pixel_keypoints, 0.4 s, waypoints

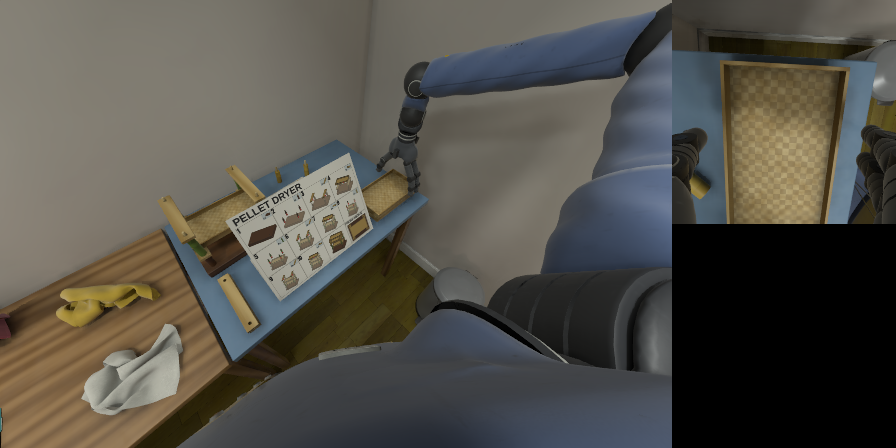R 243 -185 909, 1 61 80, 65 60 -47, 152, tips 0 -90 177, 15 88 179, -15 88 178. Base. Camera 1481, 0 -60 -80

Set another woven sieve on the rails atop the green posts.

R563403529t500502500i500500500m500498500 B500500500
